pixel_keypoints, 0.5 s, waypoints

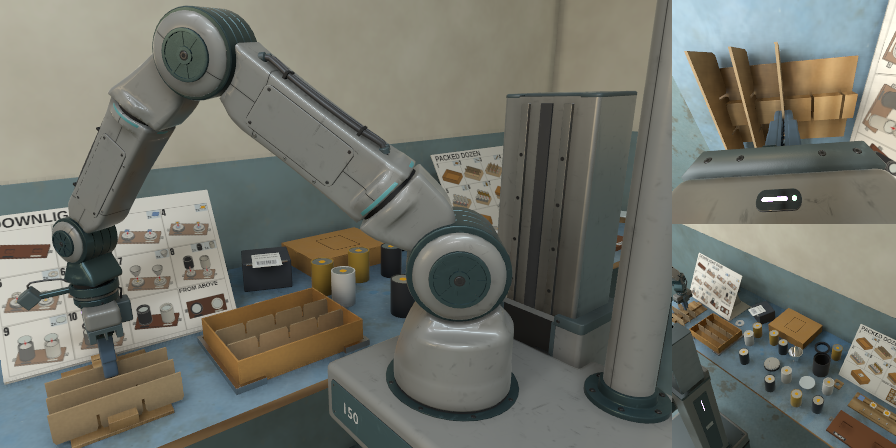R -368 234 764, 4 96 26, -55 -20 81, 2. Base. Camera 469, -3 -96 -27

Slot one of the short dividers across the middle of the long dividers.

R261565485275673488274666484 B500500500
